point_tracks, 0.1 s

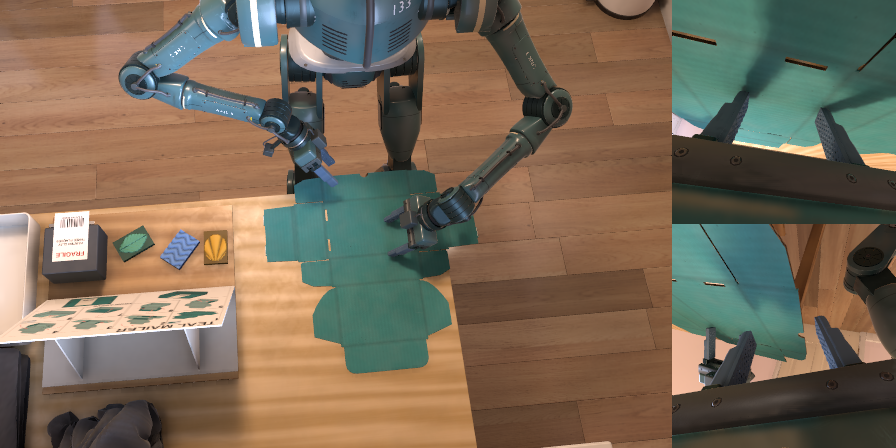R -13 -126 1676, 57 53 62, -10 -70 70, 66. L 131 28 1648, -60 33 73, 8 93 -36, 74. Base. Camera 2323, 2 -36 -93
0: (299.2, 139.4, 1.601)
1: (331.4, 182.1, 1.646)
2: (327.8, 158.5, 1.706)
10: (426.6, 217.5, 1.560)
11: (393.3, 253.8, 1.631)
12: (388.8, 216.1, 1.665)
base: (0.000, 0.000, 0.000)

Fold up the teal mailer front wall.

0: (299.0, 140.4, 1.602)
1: (331.2, 183.0, 1.646)
2: (327.6, 159.4, 1.706)
10: (426.0, 219.0, 1.568)
11: (393.2, 255.0, 1.640)
12: (388.9, 217.0, 1.673)
